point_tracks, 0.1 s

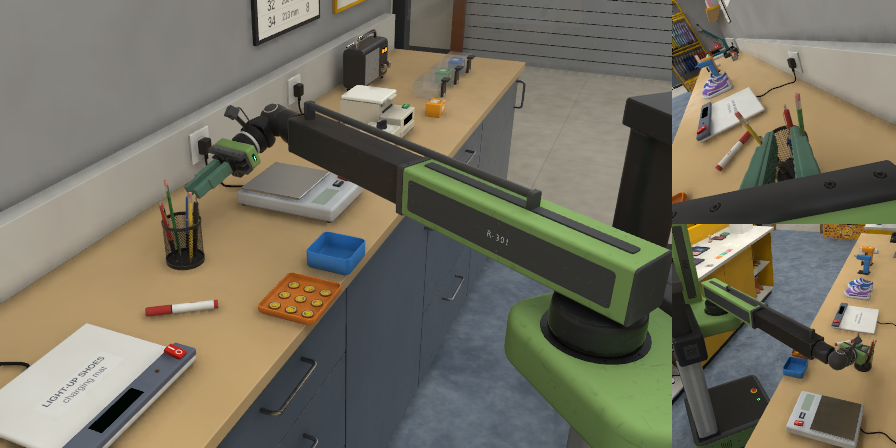R -295 -72 1546, -62 63 -46, -72 -23 65, 19. Camera 785, 0 -89 -46
0: (233.6, 154.8, 1.601)
1: (200.3, 190.4, 1.533)
2: (189.2, 186.7, 1.558)

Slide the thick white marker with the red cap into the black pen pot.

0: (254.2, 153.5, 1.581)
1: (216.8, 185.5, 1.512)
2: (206.5, 182.0, 1.540)
